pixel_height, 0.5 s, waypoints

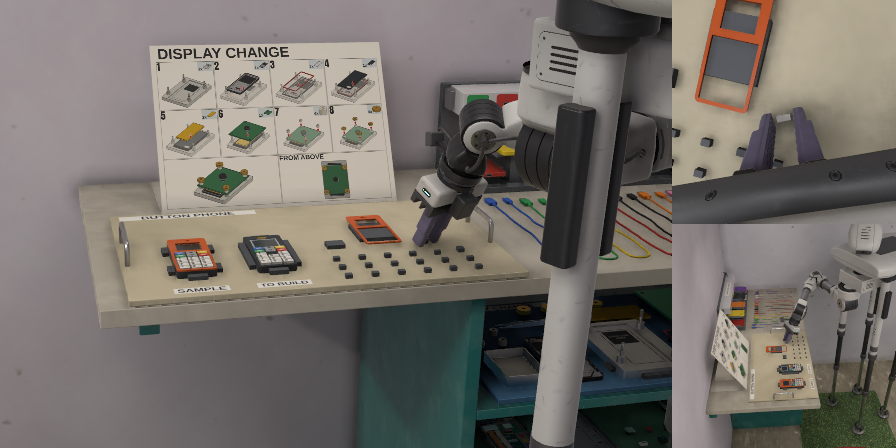R 164 607 1679, -29 90 34, 76 0 65, 20. Base. Camera 633, 1 33 94, 100 -3 0

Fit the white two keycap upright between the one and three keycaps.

R425228038498497498489
